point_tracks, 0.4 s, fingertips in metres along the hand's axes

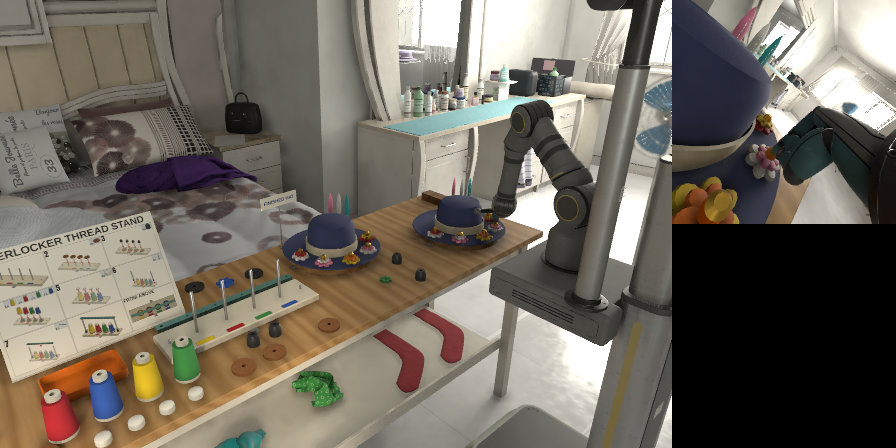R 562 -12 1777, 8 68 73, 35 -70 62, 0, tips 18 37 67, 14 40 105, 5 37 62. Base. Camera 784, -2 -91 -40
0: (500.6, 194.9, 1.690)
1: (494.7, 221.6, 1.771)
2: (495.6, 217.6, 1.783)
3 thumb: (0.018, 0.037, 0.067)
4 index: (0.014, 0.040, 0.105)
5 middle: (0.005, 0.037, 0.062)
base: (0.000, 0.000, 0.000)

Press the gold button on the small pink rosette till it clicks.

0: (500.1, 198.4, 1.696)
1: (494.4, 225.3, 1.776)
2: (495.2, 221.3, 1.789)
3 thumb: (0.018, 0.038, 0.068)
4 index: (0.015, 0.041, 0.105)
